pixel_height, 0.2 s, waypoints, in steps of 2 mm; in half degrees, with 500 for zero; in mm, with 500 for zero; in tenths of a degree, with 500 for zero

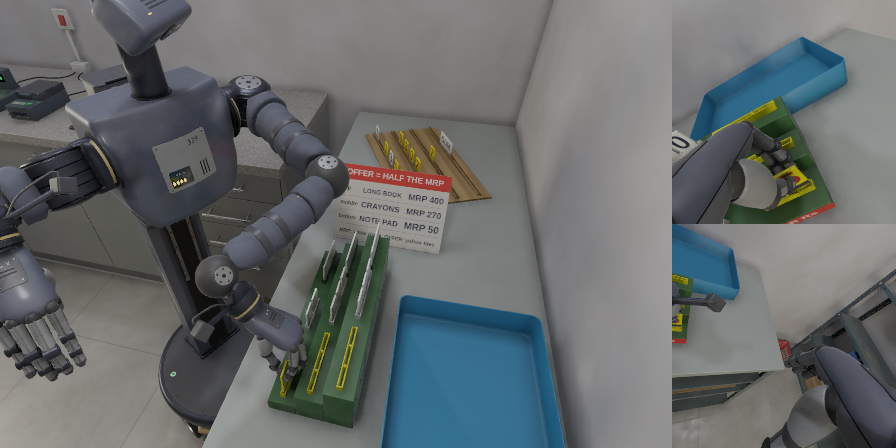R -392 487 332, 0 100 0, 61 0 -79, 96, tips 15 -12 123, 21 106 124, 4 106 125, -13 107 122, -28 104 102. L -106 697 387, 2 98 -20, -98 6 20, 0, tips 15 -40 124, 24 -55 125, 6 -55 125, -10 -42 56, -22 -42 51. Base. Camera 1641, -1 66 76, 100 1 0

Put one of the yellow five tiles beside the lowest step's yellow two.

R064331577t500500500 L283370472502503497500t502487495i499506497m500506497r500500500l501500500 B500500500
